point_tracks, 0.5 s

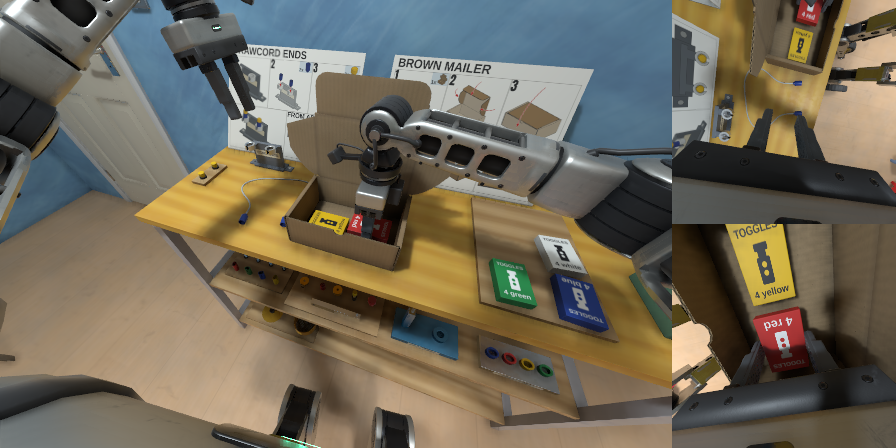R 72 0 475, 0 68 73, 34 -69 64, 55. L -171 -210 411, 23 72 65, -33 69 -65, 32. Base. Head 12 47. Camera 395, 0 -68 -73
0: (377.1, 174.9, 0.388)
1: (364.8, 236.1, 0.451)
2: (373.6, 211.3, 0.499)
10: (198.6, 19.6, 0.332)
11: (230.8, 111.9, 0.394)
12: (248.1, 101.6, 0.428)
base: (0.000, 0.000, 0.000)
head: (0.211, 0.819)

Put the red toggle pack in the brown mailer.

0: (375.4, 187.4, 0.407)
1: (362.9, 246.8, 0.466)
2: (373.0, 217.6, 0.523)
10: (198.5, 19.6, 0.332)
11: (230.7, 111.9, 0.394)
12: (248.1, 101.6, 0.428)
